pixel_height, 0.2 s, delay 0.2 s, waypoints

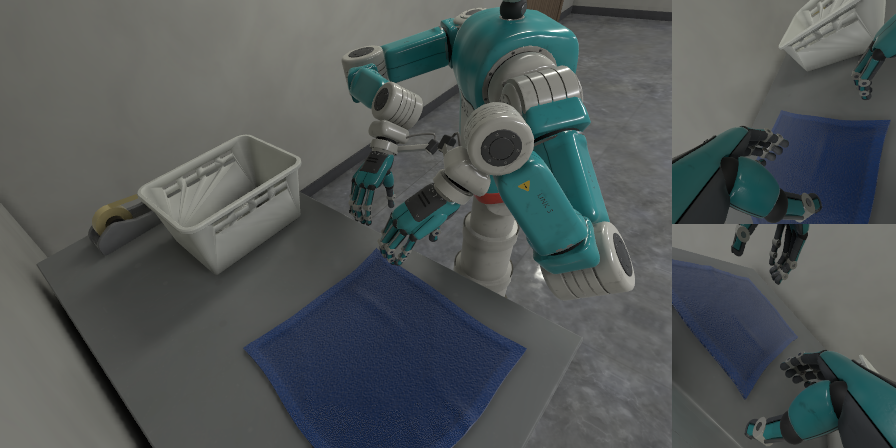R 23 400 482, 4 98 -20, -67 -12 -73, 52, tips 10 0 82, 14 62 82, 3 62 83, -8 62 80, -19 62 71. L 54 350 355, -1 99 12, 97 -2 25, 49, tips 10 -1 82, 14 -60 83, 2 -60 82, -8 -61 80, -18 -59 72. Camera 476, -7 65 75, 99 11 0

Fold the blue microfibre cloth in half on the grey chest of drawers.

R382228059501495500499t500500499i500500500m500500500r500501500l500501500 L482289086497483501499t500500500m500500500r500500500l500499500
